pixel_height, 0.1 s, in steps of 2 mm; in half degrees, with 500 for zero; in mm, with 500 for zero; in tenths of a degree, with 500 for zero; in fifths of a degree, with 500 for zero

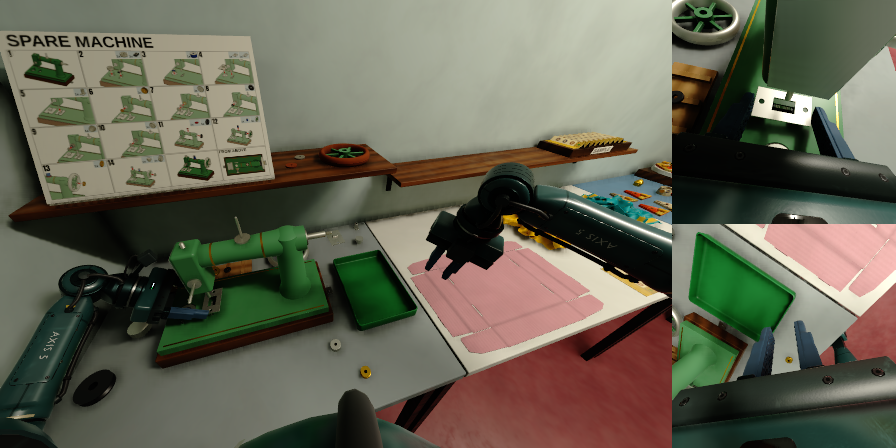R 215 354 324, -14 98 16, 85 20 -49, 26. L -315 464 325, 80 56 24, 28 0 -96, 69. Base. Head 4 36. Camera 1345, 0 59 81, 100 0 0

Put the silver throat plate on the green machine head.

R438268496 L204300439500501500490 B500500500
